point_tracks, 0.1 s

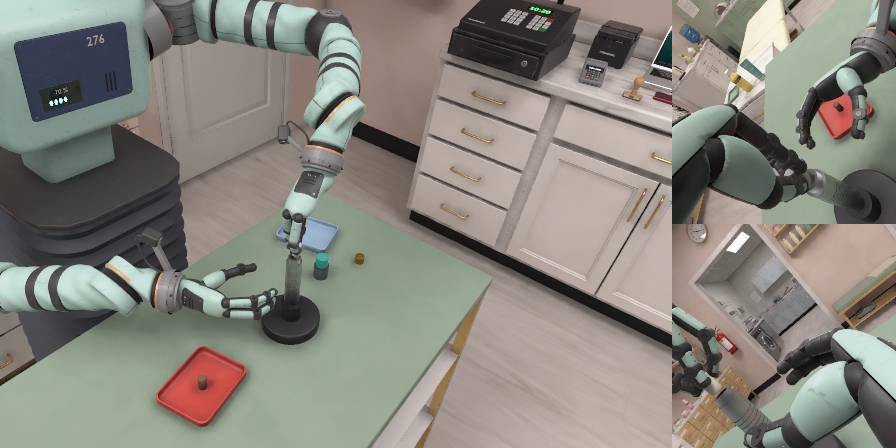R -115 87 762, 83 -27 49, 55 55 -62, 52, tips 12 6 105, 18 72 105, 3 71 105. L -61 29 760, -12 82 56, 27 -52 81, 3, tips 13 -29 105, 20 -41 105, 5 -48 105. Base. Camera 664, 10 -79 -61
0: (181.1, 309.3, 0.703)
1: (248.0, 266.3, 0.784)
2: (270.0, 296.2, 0.739)
3: (0.012, 0.006, 0.105)
4: (0.018, 0.072, 0.105)
5: (0.003, 0.071, 0.105)
10: (301.1, 172.4, 0.692)
11: (297.2, 237.8, 0.770)
12: (292.1, 246.2, 0.751)
13: (0.013, -0.029, 0.105)
14: (0.020, -0.041, 0.105)
15: (0.005, -0.048, 0.105)
base: (0.000, 0.000, 0.000)

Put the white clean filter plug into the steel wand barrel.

0: (181.0, 309.3, 0.702)
1: (247.9, 266.4, 0.784)
2: (269.9, 296.3, 0.739)
5: (0.003, 0.070, 0.105)
10: (299.5, 172.8, 0.692)
11: (295.5, 238.7, 0.768)
12: (291.1, 246.0, 0.752)
13: (0.015, -0.037, 0.102)
14: (0.020, -0.042, 0.105)
15: (0.005, -0.043, 0.103)
